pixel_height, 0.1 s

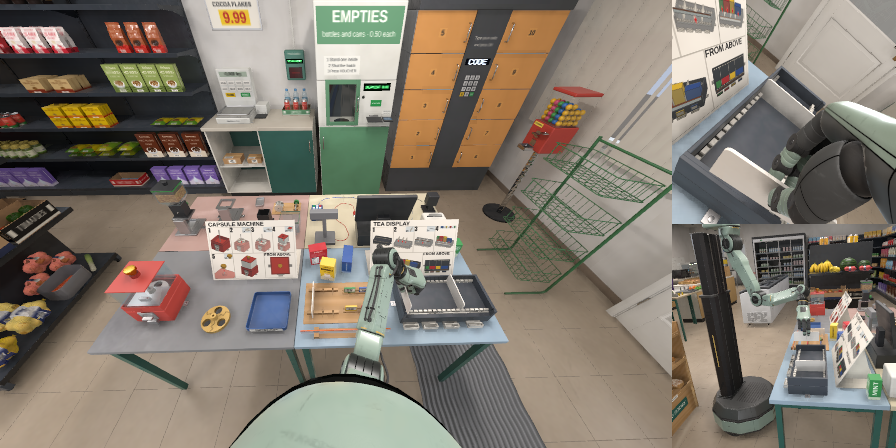R 281 813 485, -1 100 -1, 100 1 7, 0, tips 19 46 148, 31 64 149, 7 64 149, -14 52 68. Base. Head 6 43. Camera 975, 0 68 73, 100 0 0

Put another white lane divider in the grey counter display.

R418287158501499499500t502517494i498492497m500492496r500500500 B500500500 E500501
